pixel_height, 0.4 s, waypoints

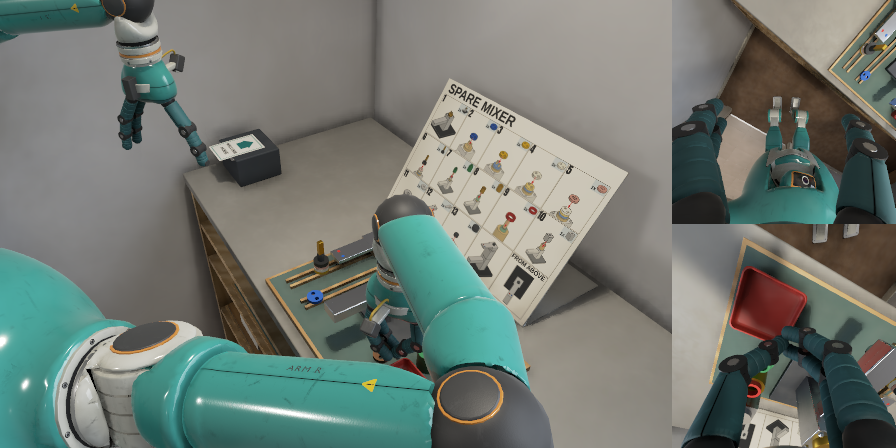R 70 628 493, 0 100 0, -85 0 53, 0, tips 0 -3 145, 12 6 146, -12 5 146. L -289 433 754, 0 100 0, 89 0 -45, 126, tips 0 75 145, 12 -74 147, -12 -74 147. Base. Camera 714, -2 62 78, 100 3 0

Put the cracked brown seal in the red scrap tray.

R385340078499416500500t500502499i500498500m500497499 L164146281 B500500500
